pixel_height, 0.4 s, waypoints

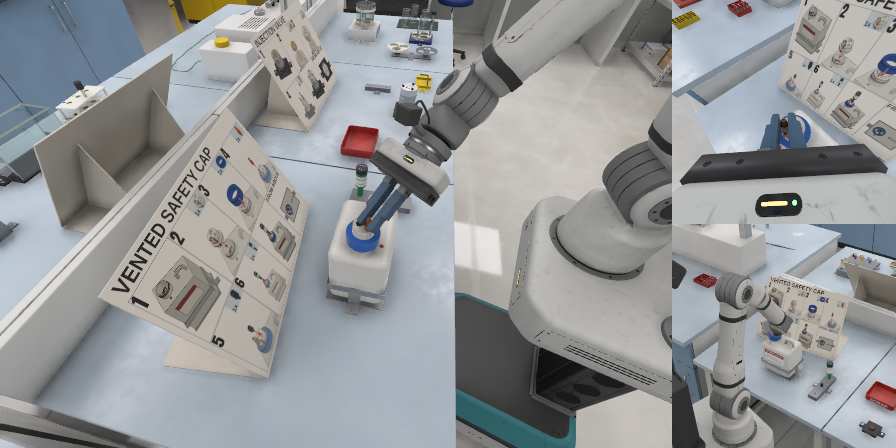R 53 364 321, -60 64 -49, -63 0 78, 11. Base. Camera 582, 0 76 65, 100 0 0

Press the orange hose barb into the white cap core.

R368223213501500498489 B500500500
